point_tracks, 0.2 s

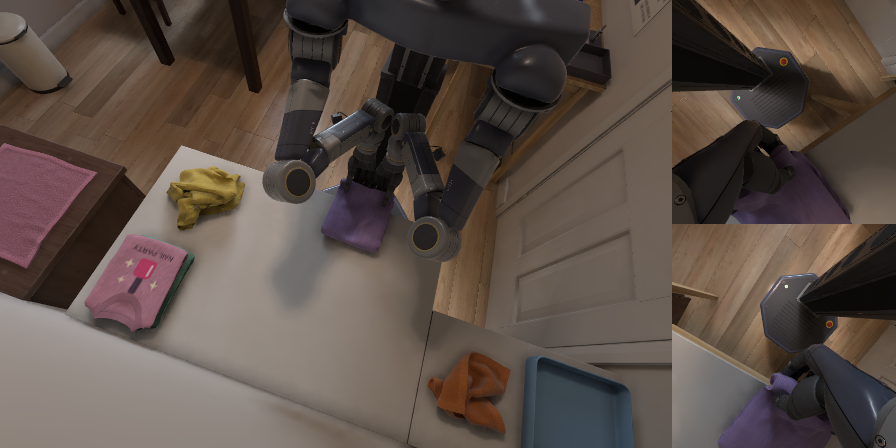R 35 -109 940, -35 92 19, 16 -14 98, 8, tips 15 34 124, 22 56 126, 4 58 126, -12 52 123, -28 53 109. L 147 -65 931, -31 93 19, -13 15 -98, 5, tips 16 -38 124, 21 -58 125, 4 -58 125, -13 -53 122, -28 -55 110. Base. Camera 1615, 7 -41 -91
0: (361.0, 149.2, 0.917)
1: (345.9, 187.3, 0.927)
2: (347.0, 187.0, 0.954)
3: (0.015, 0.034, 0.124)
4: (0.022, 0.056, 0.126)
5: (0.004, 0.058, 0.126)
6: (-0.012, 0.052, 0.123)
7: (-0.028, 0.053, 0.109)
10: (397.8, 162.7, 0.908)
11: (384.0, 201.7, 0.918)
12: (383.8, 201.0, 0.943)
13: (0.016, -0.038, 0.124)
14: (0.021, -0.058, 0.125)
15: (0.004, -0.058, 0.125)
16: (-0.013, -0.053, 0.122)
17: (-0.028, -0.055, 0.110)
base: (0.000, 0.000, 0.000)

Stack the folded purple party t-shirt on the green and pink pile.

0: (361.4, 145.9, 0.896)
1: (346.4, 184.9, 0.915)
2: (347.3, 184.5, 0.935)
3: (0.017, 0.052, 0.118)
4: (0.021, 0.045, 0.122)
5: (0.005, 0.052, 0.124)
6: (-0.012, 0.050, 0.122)
10: (399.5, 159.3, 0.887)
11: (385.2, 199.1, 0.905)
12: (385.1, 198.3, 0.925)
13: (0.017, -0.053, 0.118)
14: (0.020, -0.047, 0.121)
15: (0.004, -0.053, 0.123)
17: (-0.028, -0.054, 0.110)
